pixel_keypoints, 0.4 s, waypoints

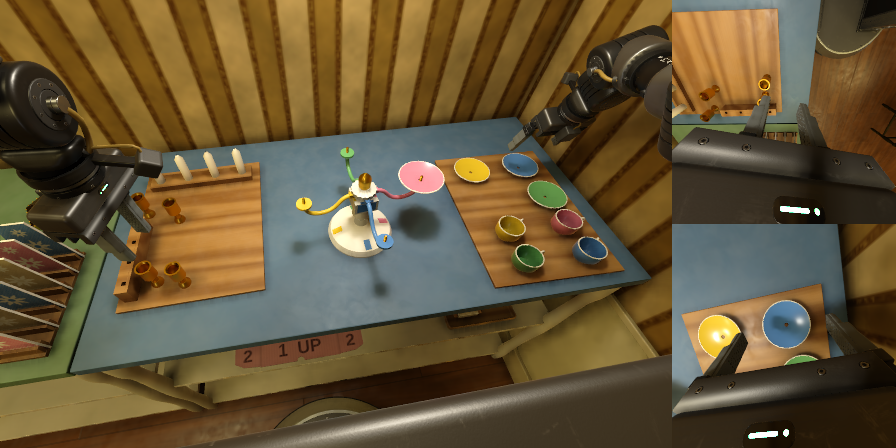R 511 -209 800, -4 28 96, 99 -14 8, 110. L -288 22 441, 0 60 80, -8 80 -59, 38. Base. Camera 1378, 0 -60 -80

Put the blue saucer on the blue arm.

R713376583660412574705406571 L241431500 B500500500
